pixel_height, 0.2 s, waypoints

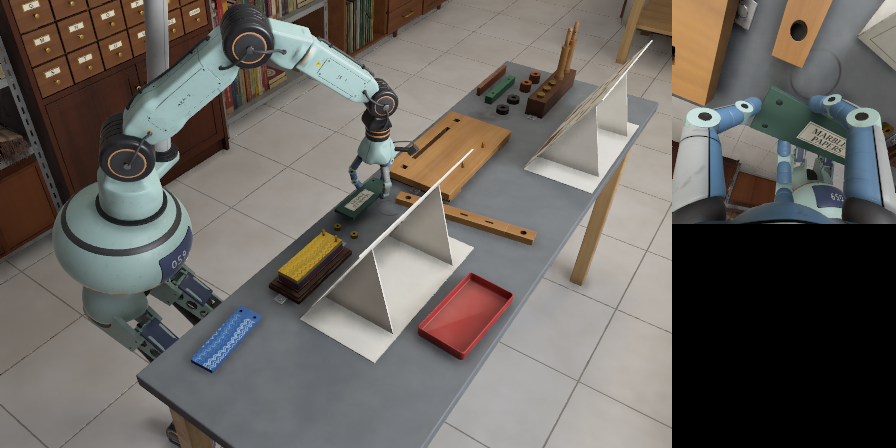R 94 964 1304, 0 100 0, -60 0 -80, 61, tips 0 -37 146, 34 20 146, -34 20 146. Base. Camera 1004, -1 64 77, 100 1 0

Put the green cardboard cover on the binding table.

R374190022501499499485t500510497i484494496m516494496 B499500500
